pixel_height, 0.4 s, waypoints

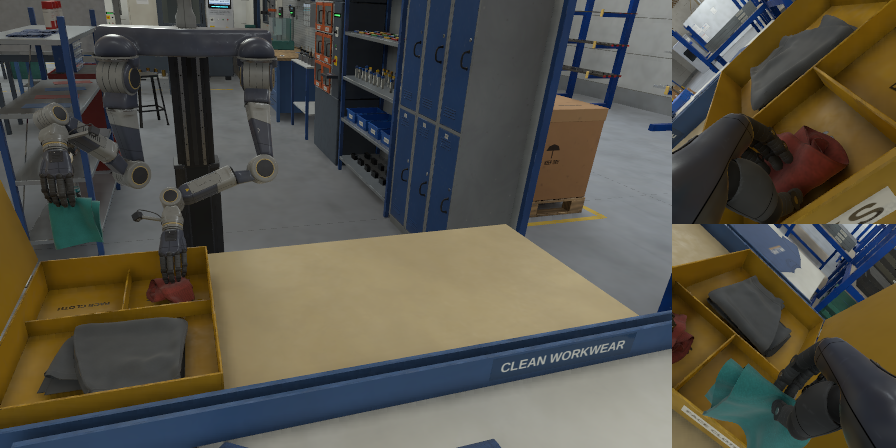R -706 527 1252, 3 100 -5, 42 -5 -91, 6, tips 14 39 123, 21 60 125, 4 61 125, -13 56 122, -28 57 109. L -462 763 1262, 4 98 -19, -22 20 96, 29, tips 14 -25 125, 21 -68 125, 4 -68 126, -13 -69 122, -28 -70 109. Base. Camera 809, 2 41 91, 100 -4 0

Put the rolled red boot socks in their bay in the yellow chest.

R069200282500500500494t503513495i500491497m501495498r500499500l500500500 L169274047524500505500t500500500i500499500m500500500r500500500l500499500 B500500500
